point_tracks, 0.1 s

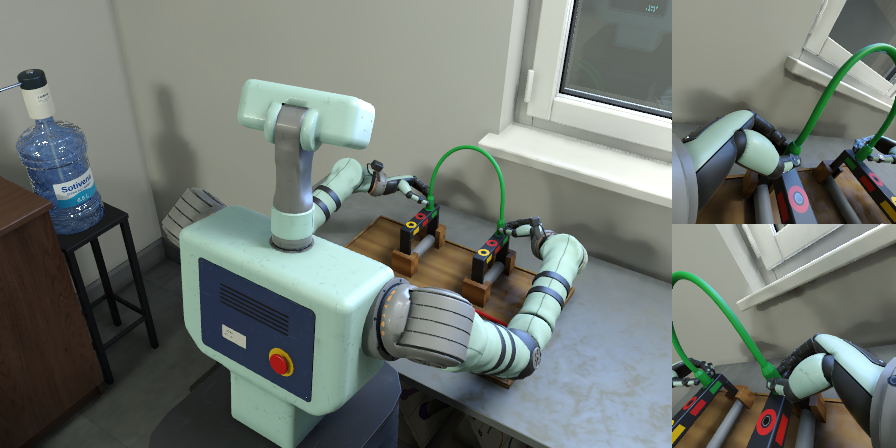R 386 11 1598, -76 -1 65, 59 -42 69, 9, tips 16 29 104, 14 50 105, 3 51 105. L 223 -57 1695, 75 61 -26, -59 41 -70, 11, tips 15 -28 104, 13 -52 105, 2 -52 104. Base. Camera 1092, -3 -82 -58
0: (554.5, 228.3, 1.520)
1: (501.2, 230.4, 1.588)
2: (506.6, 225.0, 1.608)
3: (0.016, 0.029, 0.104)
4: (0.014, 0.050, 0.105)
5: (0.003, 0.051, 0.105)
10: (389.2, 170.3, 1.727)
11: (423.9, 202.1, 1.684)
12: (430.2, 197.1, 1.706)
13: (0.015, -0.028, 0.104)
14: (0.013, -0.052, 0.105)
15: (0.002, -0.052, 0.104)
base: (0.000, 0.000, 0.000)

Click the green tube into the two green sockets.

0: (553.8, 228.5, 1.521)
1: (500.5, 230.7, 1.588)
2: (506.0, 225.2, 1.609)
3: (0.015, 0.027, 0.104)
4: (0.013, 0.051, 0.105)
10: (389.2, 170.4, 1.727)
11: (425.0, 201.2, 1.688)
12: (429.0, 198.1, 1.702)
13: (0.018, -0.057, 0.090)
14: (0.017, -0.032, 0.097)
15: (0.004, -0.043, 0.101)
